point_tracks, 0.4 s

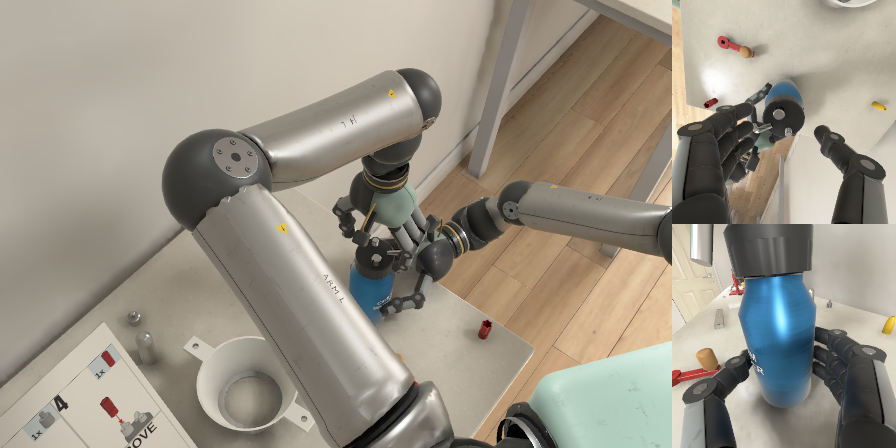R 61 104 1276, -83 48 -27, -55 -69 48, 63, tips 0 -42 144, 23 38 146, 0 38 146, -23 38 147. L 60 25 1157, -3 59 81, -90 -38 24, 71, tips 0 45 145, 23 -43 147, 0 -44 147, -23 -43 147. Base. Camera 1139, 4 -59 -80
0: (431.5, 251.1, 1.309)
1: (387.1, 305.9, 1.257)
2: (358.0, 269.0, 1.296)
3: (0.000, -0.042, 0.144)
4: (0.023, 0.038, 0.146)
5: (0.000, 0.038, 0.146)
6: (-0.023, 0.038, 0.147)
10: (382.4, 189.1, 1.061)
11: (347.8, 228.4, 1.168)
12: (403.9, 251.9, 1.147)
13: (0.000, 0.045, 0.145)
14: (0.023, -0.043, 0.147)
15: (0.000, -0.044, 0.147)
16: (-0.023, -0.043, 0.147)
base: (0.000, 0.000, 0.000)

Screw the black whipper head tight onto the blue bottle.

0: (431.5, 251.0, 1.309)
1: (384.5, 302.5, 1.260)
2: (360.5, 272.2, 1.292)
3: (0.000, -0.008, 0.135)
4: (0.023, 0.019, 0.143)
5: (0.000, 0.019, 0.143)
6: (-0.023, 0.019, 0.143)
10: (382.6, 188.5, 1.060)
11: (348.1, 249.9, 1.144)
12: (403.0, 230.0, 1.169)
14: (0.023, -0.044, 0.147)
